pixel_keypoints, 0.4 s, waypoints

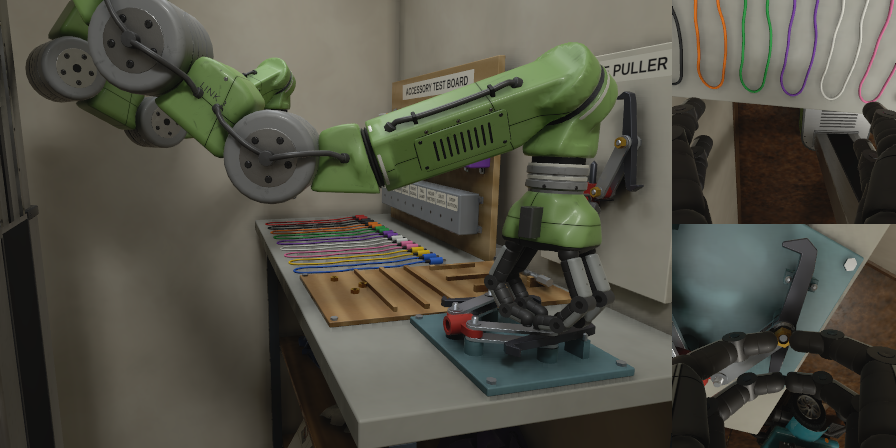R 224 113 558, -4 99 14, 63 13 -76, 8, tips 19 -12 131, 18 12 131, -18 8 129, -18 -8 129. L -136 -80 1205, 1 98 18, 31 17 -94, 126, tips 18 74 147, 18 -74 147, -18 -74 147, -18 74 147. Base. Camera 259, -1 -98 -18

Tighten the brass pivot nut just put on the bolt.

R716493499690650497720661497t500498500i500501500m500500500r500500500 L440371500 B500500500
